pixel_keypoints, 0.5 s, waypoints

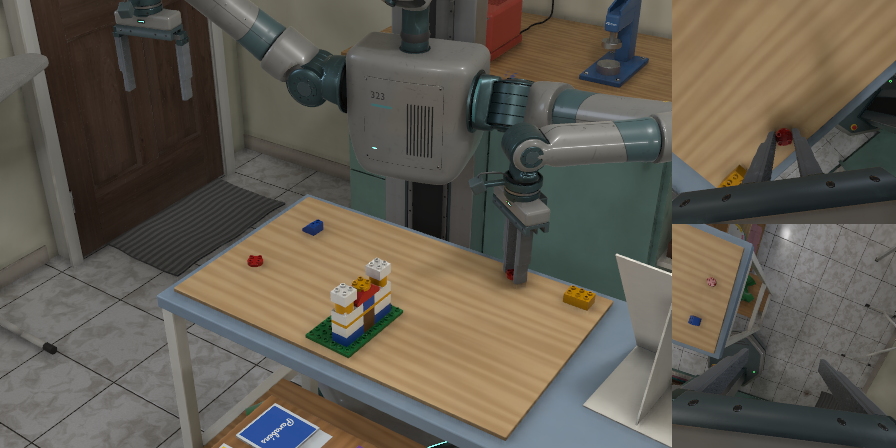R -368 -280 1909, 3 85 52, -91 -19 36, 128. L 336 88 1728, 3 85 52, -31 -49 82, 30. Base. Camera 1009, -3 -85 -52

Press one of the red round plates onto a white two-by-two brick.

R315214500353304500293290500 L654442465644520463657536469 B500500500
